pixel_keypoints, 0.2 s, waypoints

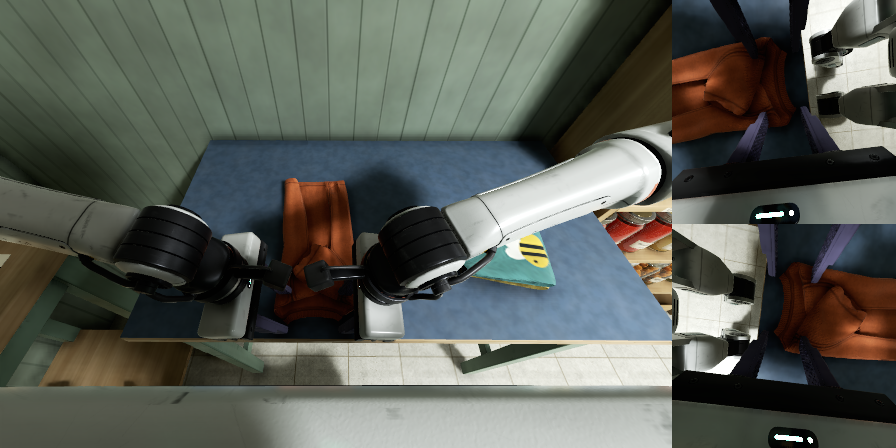R 19 149 454, -22 50 84, 1 -86 51, 53. L -96 148 455, 23 50 84, -1 86 -51, 56. Base. Head 0 54. Camera 479, 0 -58 -81

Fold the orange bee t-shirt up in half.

R532598502 L409595502 B500500500
